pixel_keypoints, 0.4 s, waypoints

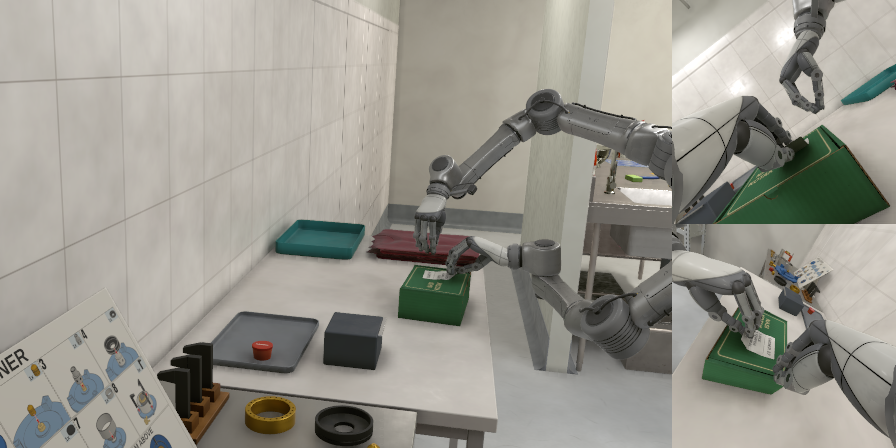R 259 66 1918, -5 99 13, -50 9 -86, 0, tips 18 44 134, 25 55 135, 6 54 134, -11 56 132. L 303 115 1826, -72 60 36, 63 77 -3, 0, tips 17 -43 133, 25 -55 135, 7 -54 135, -11 -49 130. Base. Camera 626, 4 -97 -23

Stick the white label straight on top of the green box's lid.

R596469500t500503500i500497499m500500500r500500500 L652525500618570500613561500t497484493i499506498m499508495r500501500 B500500500
